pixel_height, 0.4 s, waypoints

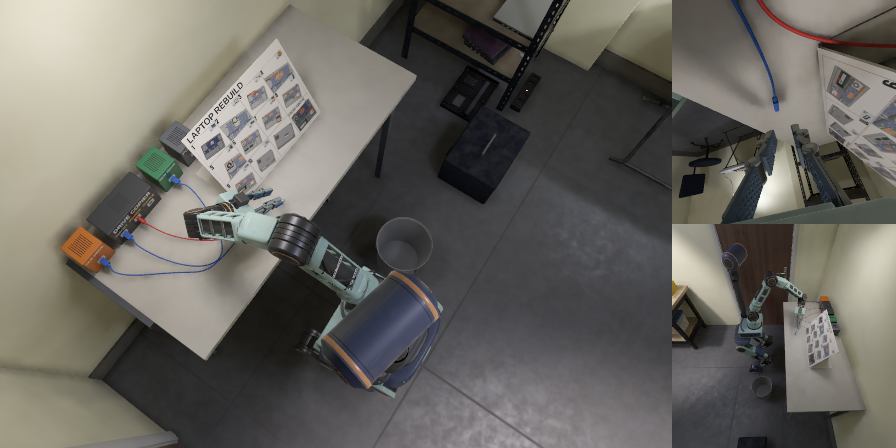R -202 1415 583, 56 65 52, -68 0 73, 28. Base. Camera 1501, 0 94 33, 100 0 0

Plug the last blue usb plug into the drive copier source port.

R273205022515503484500
